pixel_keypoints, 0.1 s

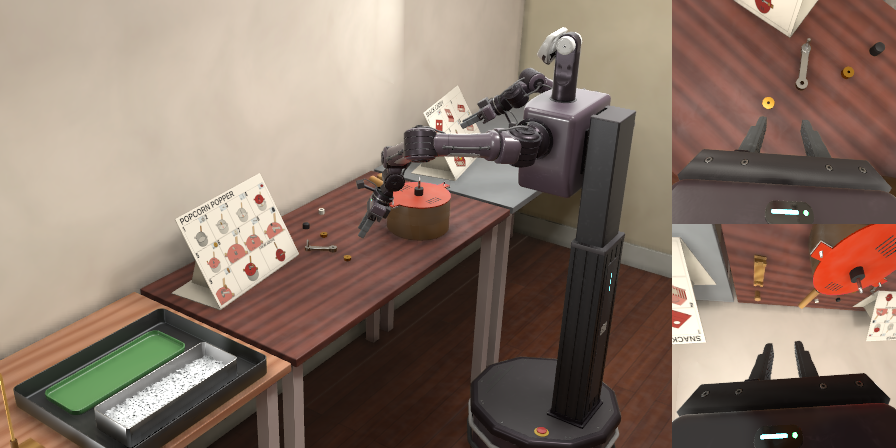R 461 -359 3141, -78 40 49, -33 41 -85, 30. L 87 20 2906, -47 79 39, 3 -43 90, 49. Base. Camera 2146, 0 -90 -43

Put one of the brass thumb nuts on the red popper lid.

R656326500 L539474494521511494522524494 B500500500
